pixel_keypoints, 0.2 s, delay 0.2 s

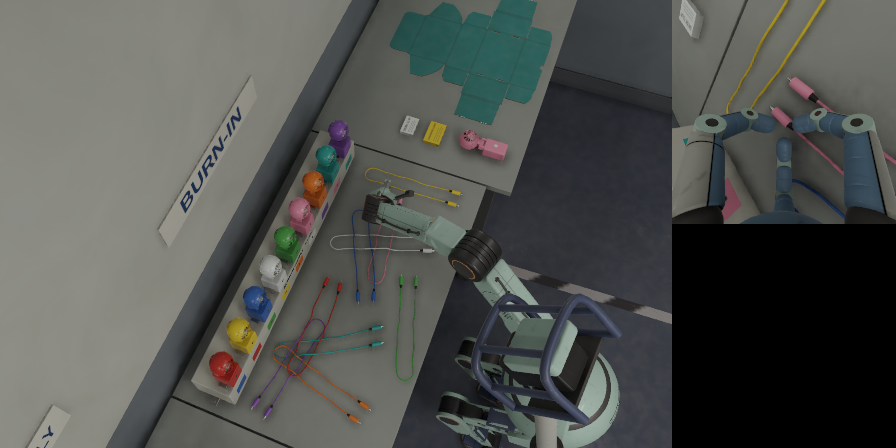R 159 -78 2136, 18 -15 97, -15 97 18, 22, tips 0 -19 132, 17 10 132, -17 10 133. Base. Camera 1868, -4 -47 -88

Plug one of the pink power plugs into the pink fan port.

R544469504550451504548474504t500500500i500500501m500500499
